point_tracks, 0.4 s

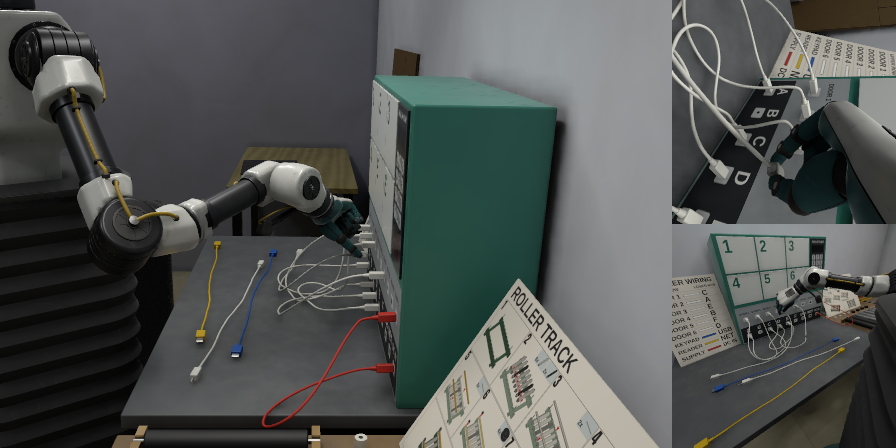R 39 54 1322, 63 74 24, -3 -28 96, 0, tips 14 36 124, 20 57 126, 6 45 62, -10 43 56, -22 42 51. Base. Camera 1386, 2 -96 -28
0: (316.2, 205.2, 1.294)
1: (355.0, 251.4, 1.313)
2: (354.4, 248.1, 1.332)
3: (0.014, 0.036, 0.124)
4: (0.020, 0.057, 0.126)
5: (0.006, 0.045, 0.062)
6: (-0.010, 0.043, 0.056)
7: (-0.022, 0.042, 0.051)
base: (0.000, 0.000, 0.000)

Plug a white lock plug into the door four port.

0: (315.5, 205.1, 1.293)
1: (354.3, 251.3, 1.312)
2: (353.7, 248.0, 1.331)
3: (0.020, 0.044, 0.122)
4: (0.017, 0.048, 0.123)
5: (0.006, 0.045, 0.063)
6: (-0.010, 0.042, 0.056)
7: (-0.021, 0.042, 0.051)
